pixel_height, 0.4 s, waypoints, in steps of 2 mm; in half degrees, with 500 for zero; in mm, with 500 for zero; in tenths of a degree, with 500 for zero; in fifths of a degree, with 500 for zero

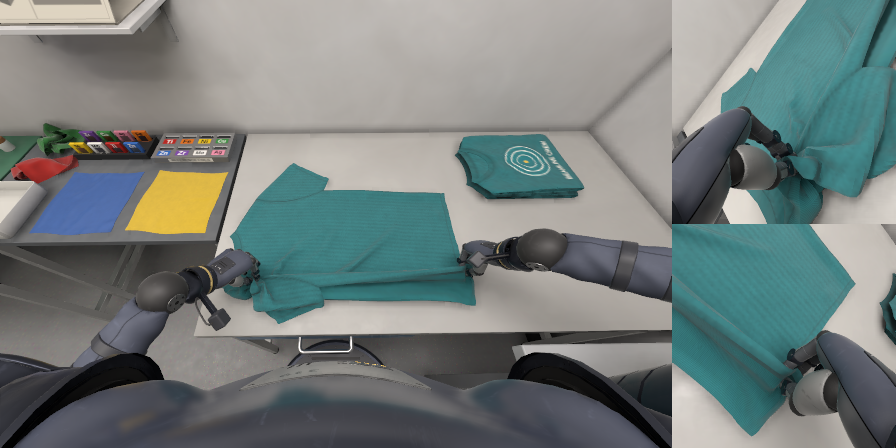R 335 602 222, 4 95 -32, -14 32 94, 0, tips 12 54 118, 23 55 125, 3 60 126, -12 51 122, -28 53 110. L -212 602 213, 6 100 7, -55 9 -83, 0, tips 16 -41 125, 22 -52 126, 9 -52 126, -13 -47 122, -27 -49 109. Base. Head 0 58. Camera 1473, 0 85 53, 100 0 0

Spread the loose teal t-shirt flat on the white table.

R463271430491507498500t508524484i496478489m502485493r500501500l500501500 L253275431493484506500t506455472i496526486m496514492r500500500l500499500 B500500500 E500500
